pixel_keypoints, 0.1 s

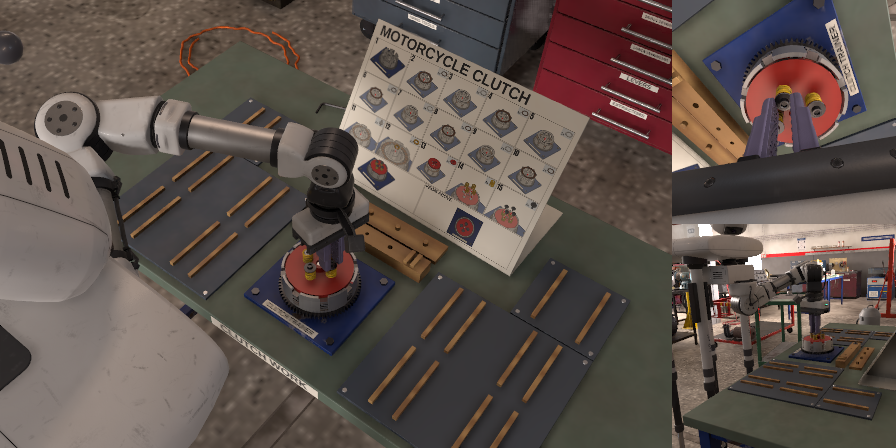R -8 55 1171, 0 65 76, -80 45 -39, 14. Base. Camera 1026, 0 -65 -76

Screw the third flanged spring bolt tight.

R494476500500540502489561498 B500500500
